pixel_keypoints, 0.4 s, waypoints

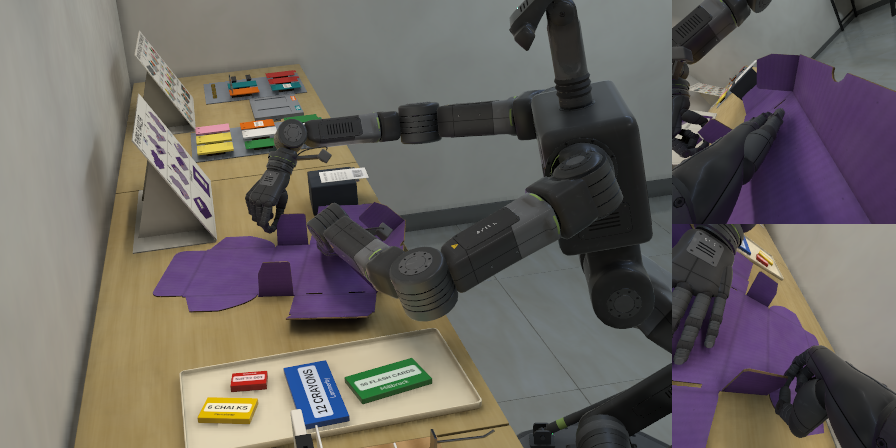R -142 20 2089, -1 94 33, -49 29 -82, 0, tips 17 40 104, 20 51 107, 7 44 63, -10 43 56, -22 42 51. L 20 116 1981, 6 85 52, -4 52 -85, 29, tips 56 -104 74, 27 -143 97, 4 -153 102, -18 -145 97, -40 -123 85. Base. Camera 1643, -8 -92 -38

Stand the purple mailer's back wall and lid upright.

R450417491450492493446496493t502509494i503490493m500500503r500499503l501499502 L506514503509595503510582497t500500500i500501500m501524520r500500500l500500500 B500500500
